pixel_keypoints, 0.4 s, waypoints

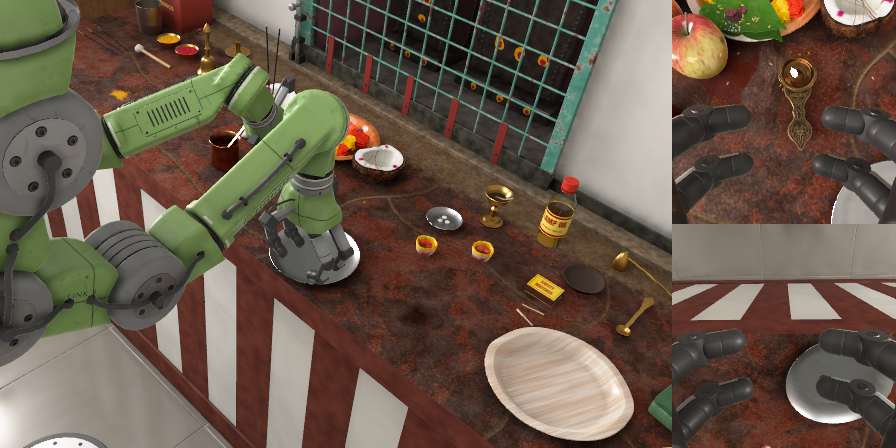R -49 59 1042, -9 77 63, -73 -49 48, 46, tips 18 -32 133, 18 30 130, -18 30 130, -18 -30 130. L -90 -138 1271, 23 30 93, 84 42 -34, 44, tips 18 31 132, 18 -28 131, -18 -29 130, -18 28 131. Camera 832, 10 -77 -64

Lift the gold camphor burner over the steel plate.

R487463521497570519465535520t500500498i500502501m500502501r500498501 L451392549489419547460401546t500499499i500498500m500499500r500502500
